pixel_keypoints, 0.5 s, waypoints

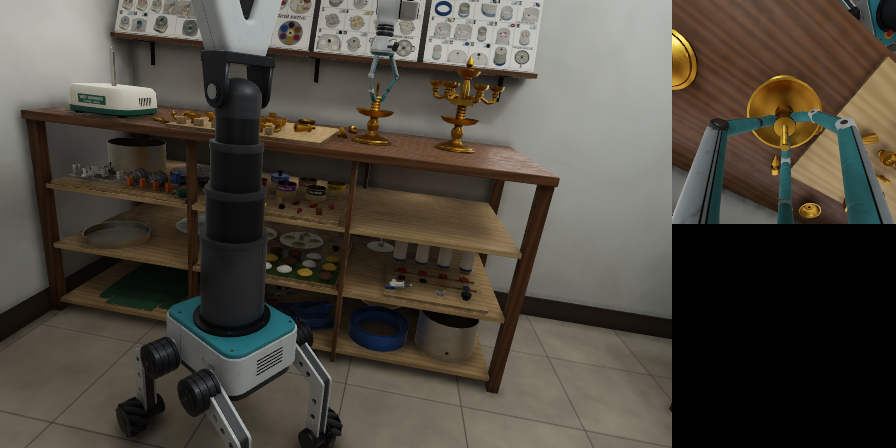R 145 -448 1507, -10 94 33, -99 -13 6, 23, tips 0 -18 199, 19 6 198, -13 11 198. Base. Camera 1016, 10 -94 -33

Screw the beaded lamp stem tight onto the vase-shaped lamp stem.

R544257500547312499532309500t501529489i459490482m525466482 B500500500
